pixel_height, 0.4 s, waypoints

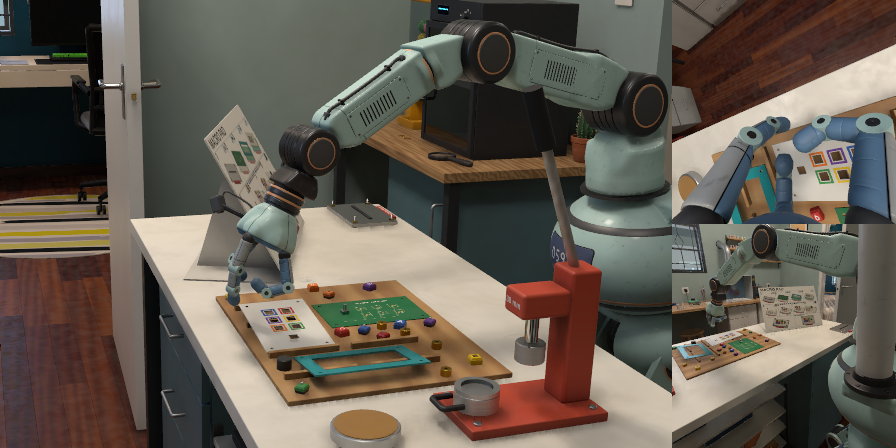R -140 511 1439, -42 86 -27, 48 47 74, 9, tips 0 0 146, 16 10 108, -16 9 109. Base. Camera 590, 1 26 96, 100 -2 0

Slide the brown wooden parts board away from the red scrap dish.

R232315053499500501499i500500500m500500500 B500500500
